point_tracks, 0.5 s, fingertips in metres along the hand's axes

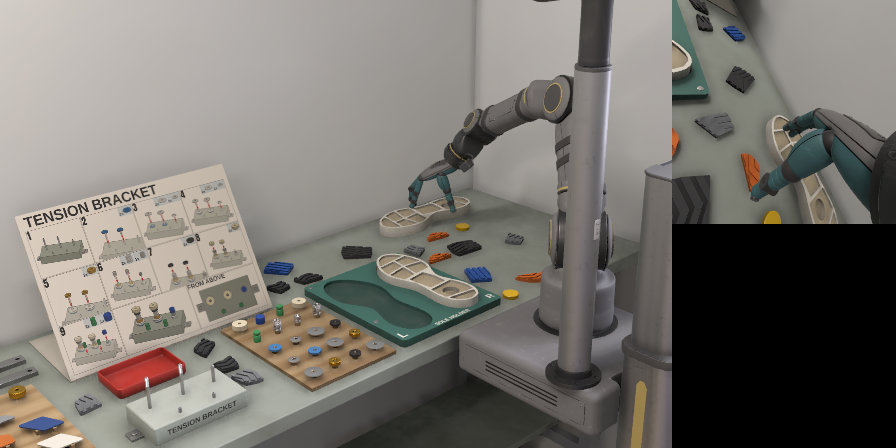R 217 -42 2141, 4 93 37, -91 -12 39, 81, tips 13 -8 104, 18 87 105, 3 87 106. Base. Camera 844, -4 -93 -37
0: (431.7, 153.5, 2.096)
1: (453.2, 207.0, 2.121)
2: (410.5, 202.0, 2.160)
3 thumb: (0.013, -0.008, 0.104)
4 index: (0.018, 0.087, 0.105)
5 middle: (0.003, 0.087, 0.106)
base: (0.000, 0.000, 0.000)

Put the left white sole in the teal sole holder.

0: (435.3, 142.8, 2.218)
1: (449.6, 196.8, 2.225)
2: (420.7, 186.1, 2.300)
